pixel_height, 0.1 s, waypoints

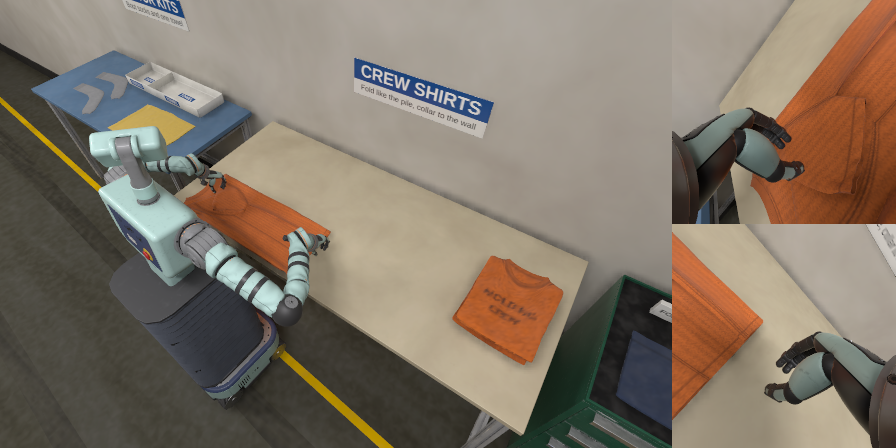R -105 1230 882, 0 100 0, 66 0 75, 26, tips 13 20 105, 18 59 105, 4 59 105. L -570 1225 1231, -9 99 -10, -65 -14 -75, 30, tips 13 -18 104, 18 -60 105, 3 -60 105. Base. Camera 1317, -2 77 64, 100 3 0

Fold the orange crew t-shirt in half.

R318250088500500499500t500500500i500500500m499500501 L218188092500500501501t500500500i500500500 B482494418
